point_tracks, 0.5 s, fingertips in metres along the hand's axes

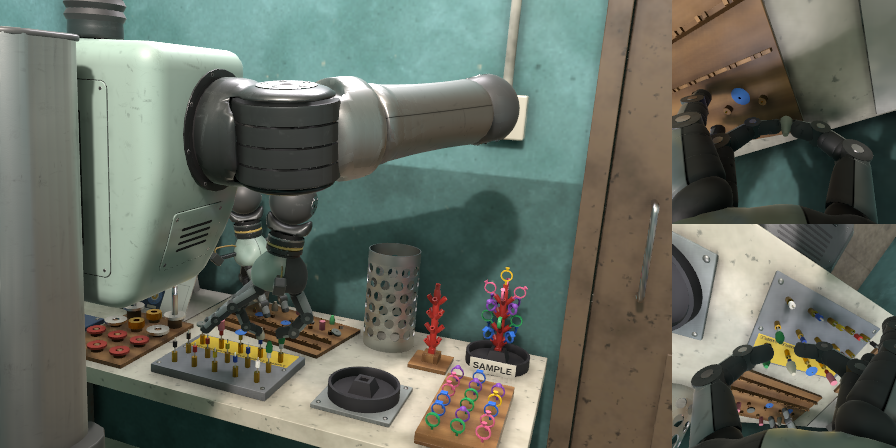R -113 187 1063, -19 96 20, -97 -16 -18, 21, tips 0 -20 129, 23 102 129, 0 18 130, -23 98 134. L -170 167 1395, 11 97 22, -54 -13 83, 8, tips 0 15 128, 23 -85 141, 0 -10 130, -23 -80 144. Base. Camera 500, 5 -97 -22
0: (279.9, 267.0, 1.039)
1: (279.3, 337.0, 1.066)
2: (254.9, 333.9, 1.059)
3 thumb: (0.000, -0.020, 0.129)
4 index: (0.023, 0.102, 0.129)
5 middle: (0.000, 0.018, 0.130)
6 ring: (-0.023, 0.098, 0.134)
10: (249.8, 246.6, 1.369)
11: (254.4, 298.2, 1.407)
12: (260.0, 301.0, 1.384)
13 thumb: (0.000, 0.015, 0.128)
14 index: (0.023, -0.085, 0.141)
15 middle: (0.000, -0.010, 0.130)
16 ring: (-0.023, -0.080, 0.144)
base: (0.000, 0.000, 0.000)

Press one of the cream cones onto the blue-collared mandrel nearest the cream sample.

0: (277.5, 193.0, 1.078)
1: (277.1, 261.9, 1.107)
2: (258.3, 261.9, 1.085)
3 thumb: (0.000, -0.018, 0.128)
5 middle: (0.000, 0.015, 0.129)
6 ring: (-0.023, 0.103, 0.129)
10: (227.1, 234.1, 1.274)
11: (233.8, 289.9, 1.310)
12: (238.1, 292.0, 1.294)
13 thumb: (0.000, 0.012, 0.126)
14 index: (0.023, -0.077, 0.145)
15 middle: (0.000, -0.003, 0.126)
16 ring: (-0.023, -0.078, 0.145)
